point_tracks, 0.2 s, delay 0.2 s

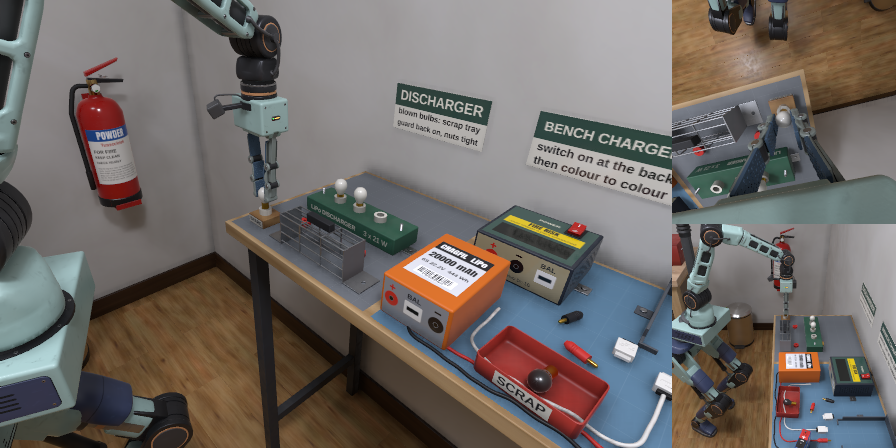R -144 -72 815, -3 87 49, -70 -37 61, 24. Base. Camera 417, 3 -87 -49
0: (260.3, 129.0, 0.756)
1: (270.5, 191.0, 0.801)
2: (257.6, 184.0, 0.828)
base: (0.000, 0.000, 0.000)

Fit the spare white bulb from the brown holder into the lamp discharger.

0: (259.2, 110.0, 0.738)
1: (268.8, 174.1, 0.785)
2: (257.3, 168.3, 0.809)
